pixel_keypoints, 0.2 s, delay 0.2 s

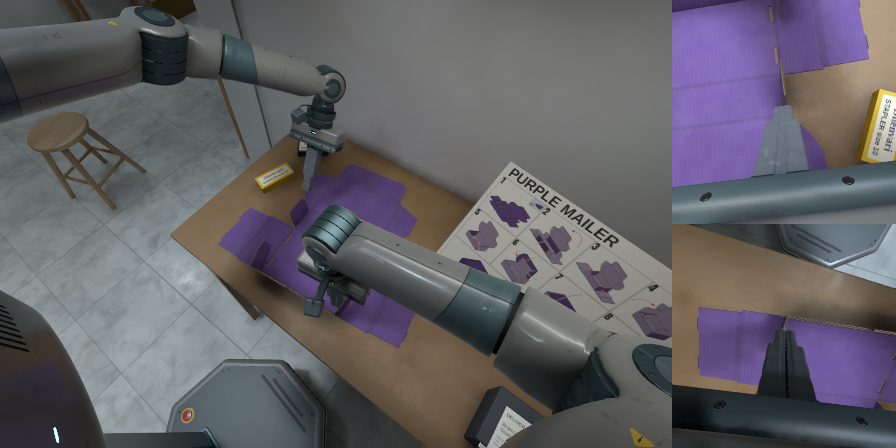R 4 157 664, 2 53 85, -87 -41 28, 0. L -75 -103 865, -21 82 53, -87 -41 29, 0. Base. Camera 1568, -3 -53 -84

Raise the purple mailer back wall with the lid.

R499583534505620527495611530 L477403530461457533477468523 B500500500
